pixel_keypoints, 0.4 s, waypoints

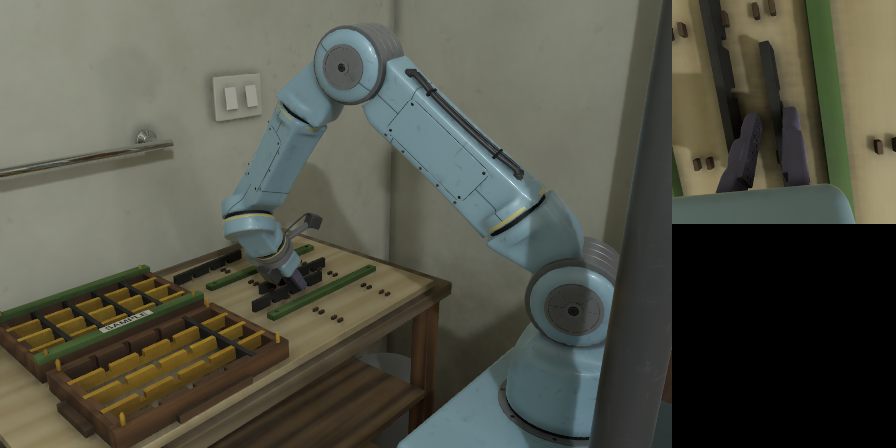R -70 109 1093, 38 62 68, 76 21 -62, 21. Base. Camera 500, -1 -94 -33

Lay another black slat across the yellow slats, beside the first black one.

R432531501458585496466590508 B500500500
